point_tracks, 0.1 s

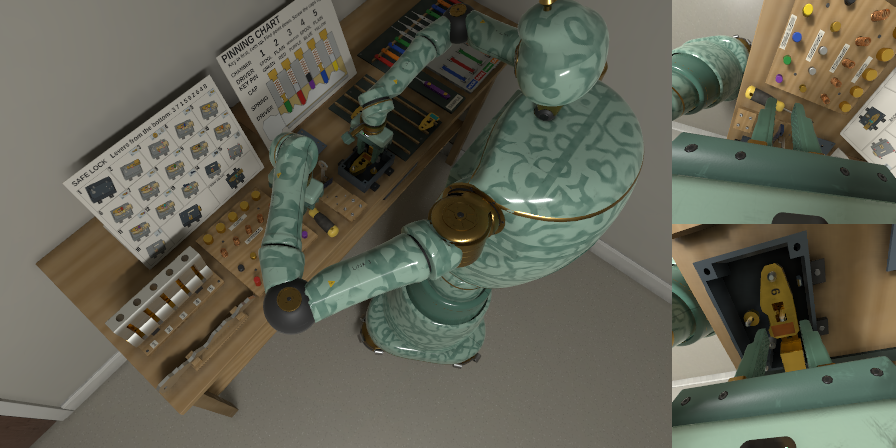R 92 -203 1275, -4 46 89, -77 -58 27, 39. L -89 -39 1026, -5 45 89, -87 -46 19, 20. Base. Camera 1950, 4 -45 -89
0: (371.2, 125.3, 1.169)
1: (374.8, 158.2, 1.267)
2: (358.7, 147.3, 1.283)
10: (294.6, 178.3, 0.918)
11: (289.2, 202.2, 1.029)
12: (303.8, 210.0, 1.022)
base: (0.000, 0.000, 0.000)

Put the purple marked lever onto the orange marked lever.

0: (371.2, 118.2, 1.158)
1: (375.6, 151.2, 1.258)
2: (358.1, 141.7, 1.271)
10: (294.6, 178.3, 0.918)
11: (289.2, 202.1, 1.029)
12: (303.8, 210.0, 1.022)
